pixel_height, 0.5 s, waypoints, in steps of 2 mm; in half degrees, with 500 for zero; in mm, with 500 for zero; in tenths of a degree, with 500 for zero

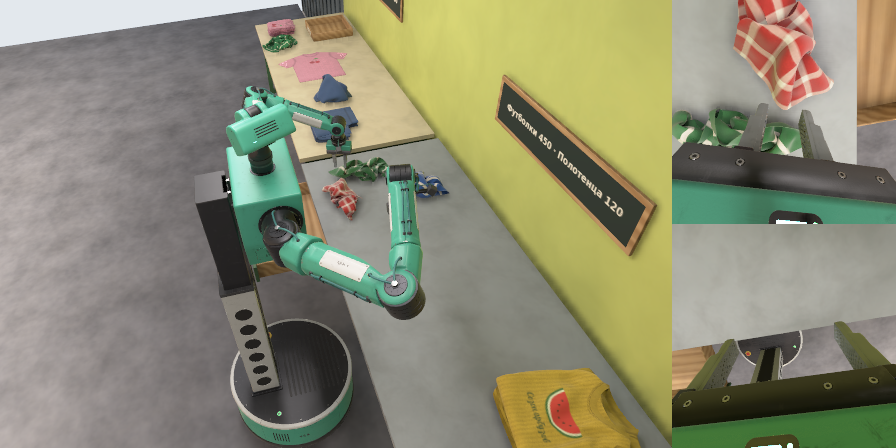R 149 1049 1107, 8 100 2, 24 0 -97, 110. L -60 1324 1853, 1 100 0, -99 0 17, 36. Base. Camera 2297, -4 68 74, 100 6 0

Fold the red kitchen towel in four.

R402227625 L339163487500499500500 B557436500
